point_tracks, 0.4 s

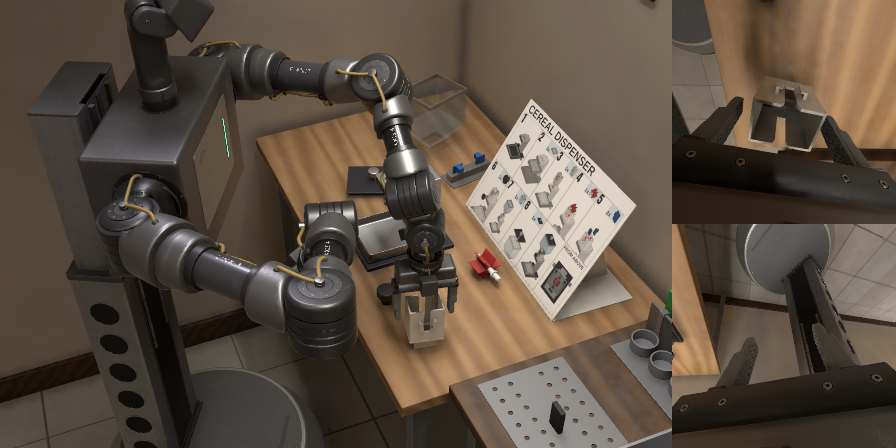R -85 130 1668, -37 45 81, -64 51 -57, 68. L 174 168 1740, 5 77 63, 99 -12 7, 96. Base. Camera 1342, -5 -77 -64
0: (312.0, 265.5, 1.570)
1: (305.3, 278.8, 1.693)
2: (274.4, 304.8, 1.643)
10: (424.1, 263.0, 1.664)
11: (451.8, 304.4, 1.744)
12: (394.3, 312.0, 1.736)
base: (0.000, 0.000, 0.000)

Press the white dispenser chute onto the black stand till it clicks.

0: (311.9, 265.4, 1.570)
1: (305.2, 278.7, 1.693)
2: (274.2, 304.7, 1.643)
10: (423.8, 268.5, 1.673)
11: (441.8, 310.8, 1.752)
12: (404.3, 315.8, 1.746)
